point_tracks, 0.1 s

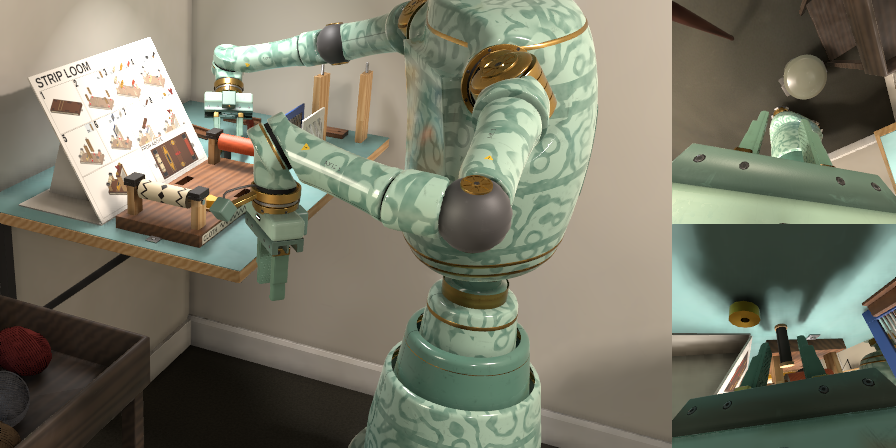R -248 -184 2109, 2 95 -31, 99 2 13, 37. L -94 85 1319, -8 91 41, -40 -40 82, 43. Base. Camera 741, 7 -91 -40
0: (227.7, 95.5, 2.145)
1: (214.7, 142.6, 2.105)
2: (239.6, 143.3, 2.112)
10: (274.0, 205.4, 1.270)
11: (262.5, 272.4, 1.345)
12: (277.6, 292.2, 1.293)
base: (0.000, 0.000, 0.000)

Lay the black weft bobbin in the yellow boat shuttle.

0: (227.5, 95.7, 2.146)
1: (214.5, 142.9, 2.105)
2: (239.4, 143.6, 2.113)
10: (274.0, 205.4, 1.270)
11: (262.5, 272.4, 1.345)
12: (277.6, 292.3, 1.293)
